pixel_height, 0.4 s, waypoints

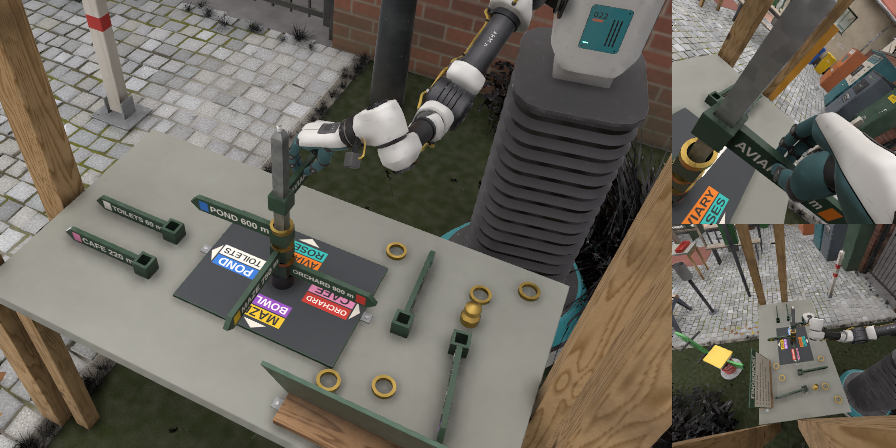R -22 908 995, -22 97 11, -91 -25 34, 5, tips 19 44 122, 23 65 124, 4 63 129, -10 40 66, -21 39 60. Base. Camera 1187, 3 73 68, 100 -4 0

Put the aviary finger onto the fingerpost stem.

R305183238496500502495t502524487i498484494m500489496r500500500l500500500 B500500500
